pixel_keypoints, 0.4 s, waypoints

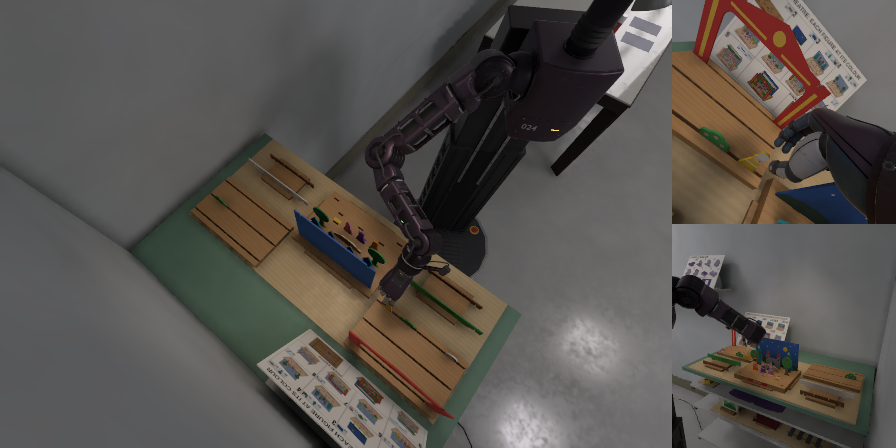R 157 198 974, -4 46 89, -64 67 -37, 17, tips 12 24 105, 20 54 106, 5 54 105, -8 34 55, -18 33 50. Base. Camera 1953, 0 -43 -90

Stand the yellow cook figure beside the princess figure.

R562594510558605508550620509t500500500i500500500m500500500r500499500l500500499 B500500500
